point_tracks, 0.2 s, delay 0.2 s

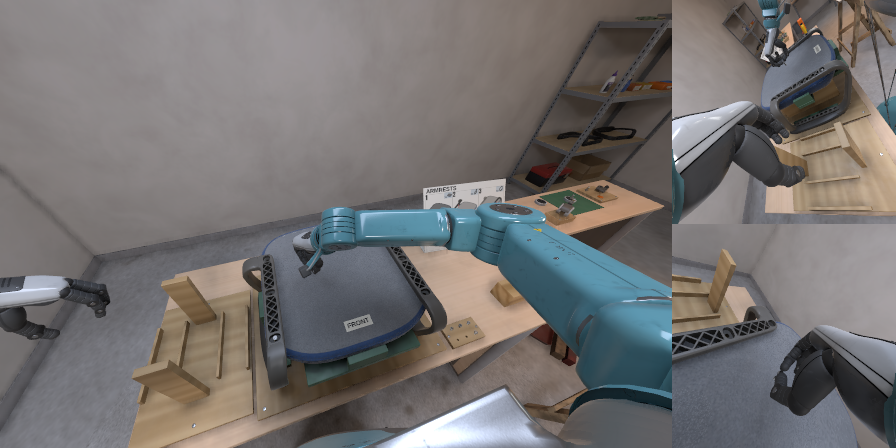R -72 112 592, 1 75 66, -65 -49 57, 0, tips 17 34 107, 19 55 108, 7 44 66. L -474 177 408, 0 75 66, -76 43 -49, 50, tips 15 -14 124, 21 -79 125, 4 -79 125. Base. Head -17 41. Camera 788, 0 -75 -66
0: (303.1, 232.4, 0.513)
1: (309.9, 267.6, 0.586)
2: (305.4, 263.0, 0.598)
3: (0.017, 0.034, 0.107)
4: (0.019, 0.055, 0.108)
5: (0.007, 0.044, 0.066)
10: (11.8, 282.0, 0.329)
11: (48.0, 332.8, 0.391)
12: (99.0, 308.3, 0.425)
13: (0.015, -0.014, 0.124)
14: (0.021, -0.079, 0.125)
15: (0.004, -0.079, 0.125)
base: (0.000, 0.000, 0.000)
head: (-0.302, 0.721)

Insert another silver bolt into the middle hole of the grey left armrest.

0: (261.5, 246.8, 0.499)
1: (274.1, 280.5, 0.574)
2: (269.6, 276.0, 0.584)
3: (0.017, 0.038, 0.105)
4: (0.020, 0.052, 0.107)
10: (11.5, 282.1, 0.329)
11: (47.9, 332.9, 0.391)
12: (99.0, 308.2, 0.425)
head: (-0.303, 0.720)
